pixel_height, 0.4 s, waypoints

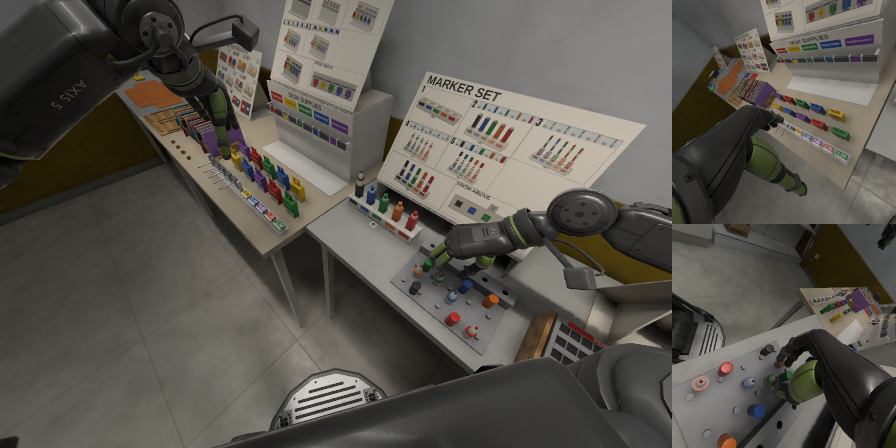R 247 428 239, 1 100 0, -97 1 25, 29, tips 15 25 124, 24 69 125, 6 69 125, -10 40 66, -21 39 60. L -212 222 422, 0 100 0, 21 0 -98, 96, tips 15 12 123, 21 -106 124, 4 -106 125, -13 -107 122, -28 -104 102. Base. Camera 523, 0 75 66, 100 0 0

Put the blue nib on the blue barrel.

R461286081500478501500t500500500i500501500m500500500r500500500l500500500 L228136300500500500500 B500500500
